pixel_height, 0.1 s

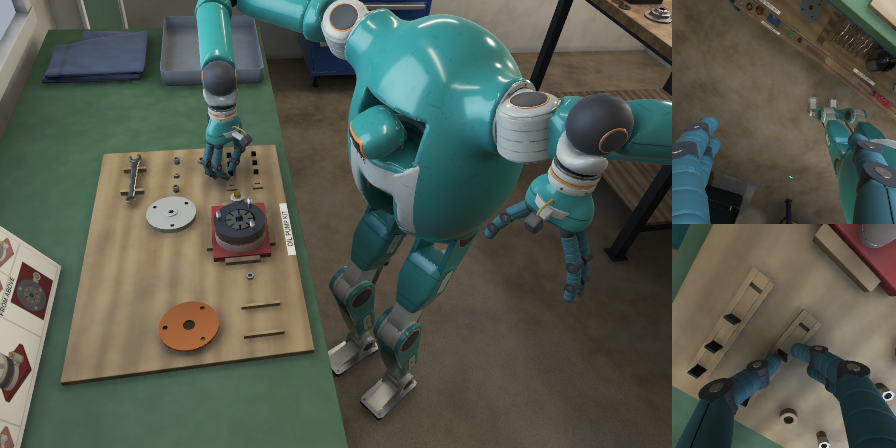R -198 786 979, 0 100 0, -61 0 -80, 18, tips 0 -12 146, 12 15 148, -12 31 147. L 332 557 522, -1 100 -1, -65 0 76, 126, tips 0 75 145, 12 -74 147, -12 -74 147. Base. Camera 822, 5 69 72, 100 -7 0

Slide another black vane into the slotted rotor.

R227168035500500500506t500493501i500501500m500500500 L530258265 B500500500
